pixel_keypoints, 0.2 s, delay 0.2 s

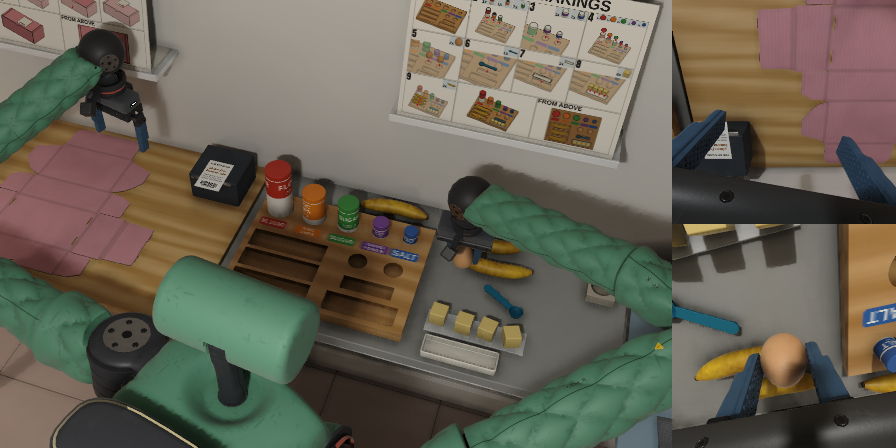R 267 65 1686, 6 53 84, -95 -22 21, 43. L -452 -187 1700, -1 68 73, -85 -39 35, 110. Camera 1359, 1 -68 -73

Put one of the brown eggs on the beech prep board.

R580491505591542505565532504 L275298500
